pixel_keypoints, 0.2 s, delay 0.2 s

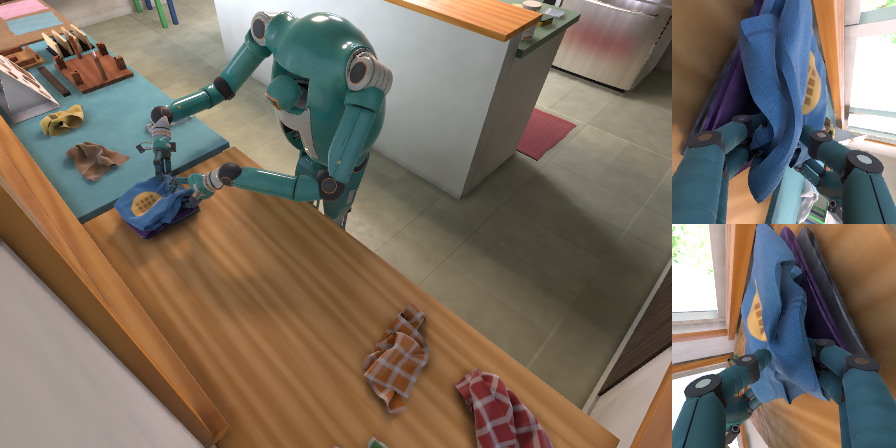R -588 -150 1350, 9 97 -22, -13 23 96, 22, tips 0 -21 146, 12 19 146, -12 18 146. L -515 -93 1299, -86 23 46, -48 -69 -54, 24, tips 0 21 146, 12 -19 146, -12 -20 147. Base. Camera 1761, 0 -67 -74

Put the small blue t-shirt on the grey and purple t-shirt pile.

R326382498323427492328436504t500492500i500509500m500509500 L368440498335445495347464501t500507500i500492500m500493500 B500500500
